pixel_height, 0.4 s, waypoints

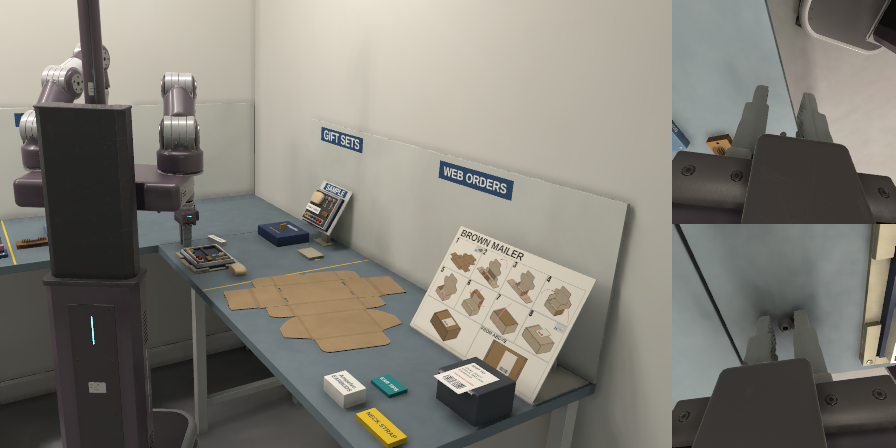R -504 725 2061, 0 100 0, 52 -1 -85, 20. L -760 595 1962, 0 100 0, 14 0 -99, 30. Base. Camera 742, 1 29 96, 100 -4 0

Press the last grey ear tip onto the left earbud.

R185242014500500500500 L100211146500500500501 B500500500
